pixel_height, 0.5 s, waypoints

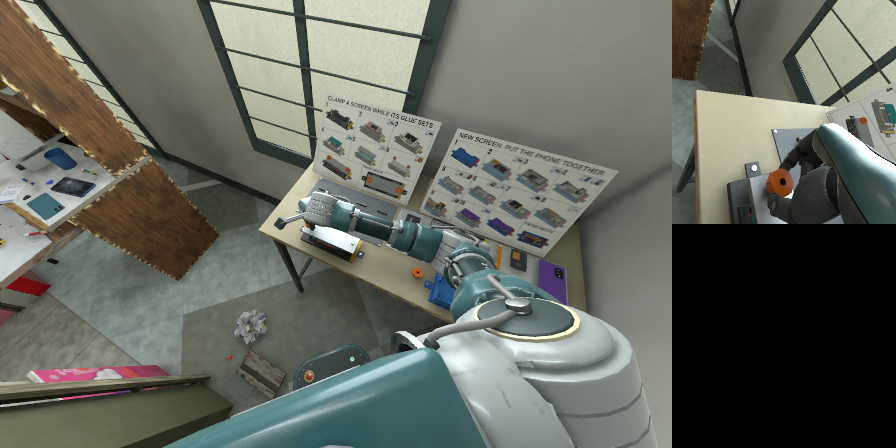R -89 626 405, 0 100 -1, -38 0 93, 13, tips 14 28 124, 15 66 125, 6 45 63, -10 42 56, -22 42 51. Base. Head -18 57. Camera 691, 0 84 54, 100 0 0

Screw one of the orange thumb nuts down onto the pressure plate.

R309222063501525499499t500499500i500501500m500500501r500500500l501499500 B500500500
